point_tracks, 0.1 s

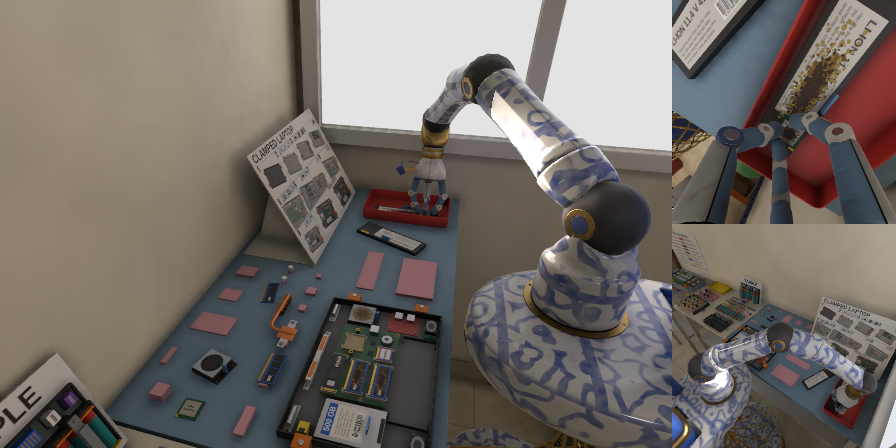R 254 -41 1218, -6 95 29, 26 -27 93, 18, tips 0 -10 144, 19 5 147, -20 5 147. Base. Camera 1401, 0 -87 -50
0: (429.6, 166.9, 1.183)
1: (423.8, 210.3, 1.200)
2: (424.7, 207.2, 1.235)
3: (0.000, -0.010, 0.144)
4: (0.019, 0.005, 0.147)
5: (-0.020, 0.005, 0.147)
base: (0.000, 0.000, 0.000)

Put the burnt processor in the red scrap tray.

0: (429.6, 167.3, 1.183)
1: (423.6, 211.6, 1.191)
2: (425.0, 206.8, 1.245)
3: (0.000, -0.029, 0.146)
4: (0.026, 0.012, 0.146)
5: (-0.026, 0.012, 0.146)
